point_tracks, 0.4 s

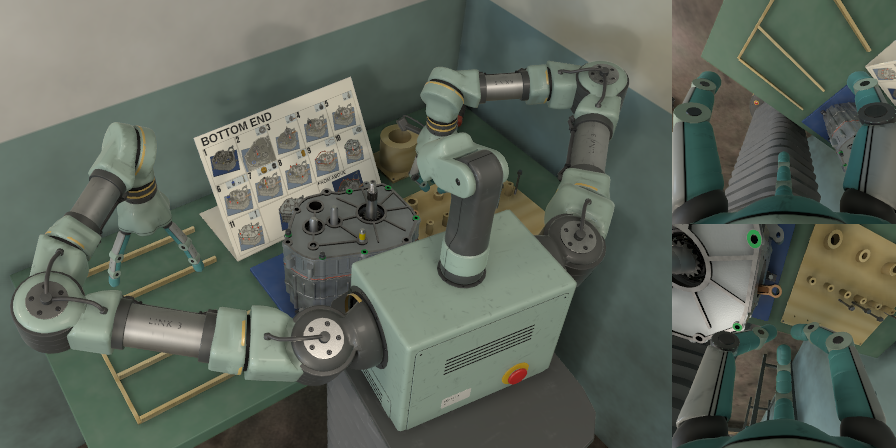R 207 -85 1608, 0 70 71, 93 -26 26, 20, tips 0 -18 146, 16 9 146, -15 9 146. L -319 54 1342, 0 71 71, -24 -69 69, 142, tips 0 82 146, 71 -41 147, -71 -41 147. Base. Camera 1295, 0 -71 -70
0: (438.7, 138.1, 1.523)
1: (424.7, 184.9, 1.603)
2: (441.7, 180.1, 1.613)
3: (0.000, -0.018, 0.146)
4: (0.016, 0.009, 0.146)
5: (-0.015, 0.009, 0.146)
10: (141.3, 204.4, 1.257)
11: (150.0, 222.3, 1.398)
12: (157.3, 288.3, 1.286)
13: (0.000, 0.082, 0.146)
14: (0.071, -0.041, 0.147)
15: (-0.071, -0.041, 0.147)
base: (0.000, 0.000, 0.000)

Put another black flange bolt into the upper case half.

0: (472.6, 127.0, 1.608)
1: (457.3, 171.7, 1.689)
2: (474.2, 168.4, 1.697)
4: (0.015, 0.009, 0.146)
10: (141.4, 204.3, 1.257)
11: (150.0, 222.3, 1.398)
12: (157.3, 288.2, 1.286)
13: (0.000, 0.082, 0.147)
